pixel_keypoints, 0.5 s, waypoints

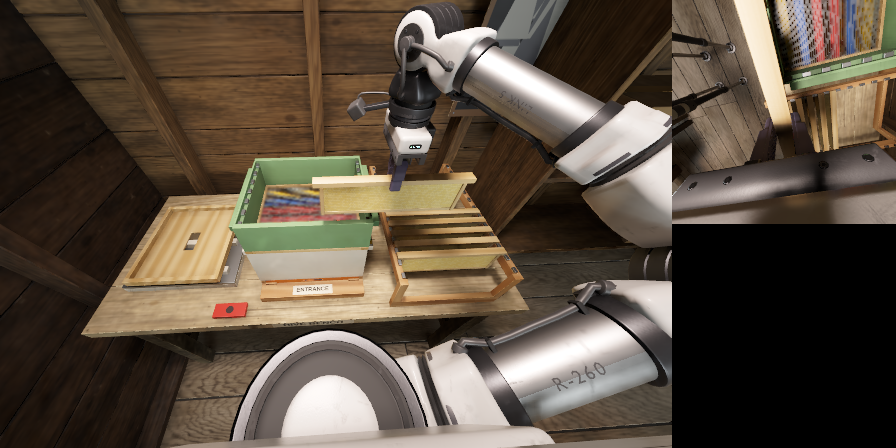R 117 -88 453, 0 66 75, -5 -75 66, 21. Base. Camera 732, 0 -66 -76

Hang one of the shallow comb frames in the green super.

R454354598463439596463430563 B500500500
